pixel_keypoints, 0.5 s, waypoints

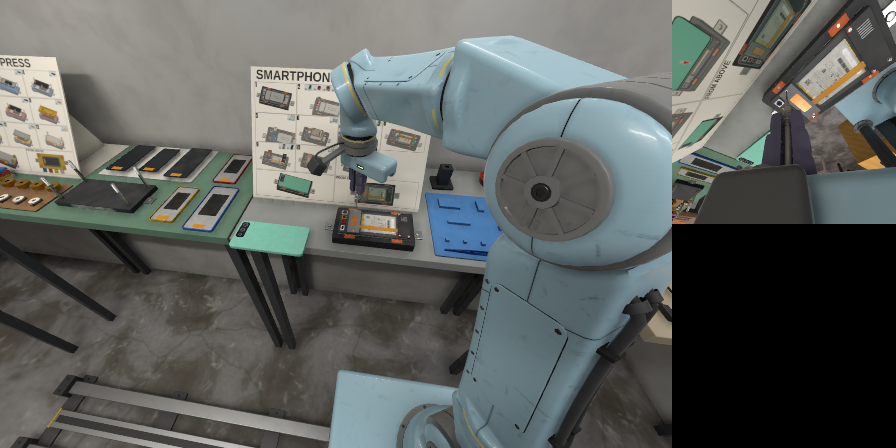R 42 -81 533, 2 69 73, 73 49 -48, 7. Base. Head 8 46. Camera 426, 0 -70 -72

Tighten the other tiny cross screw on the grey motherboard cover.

R523365513521440509520449507 B500500500
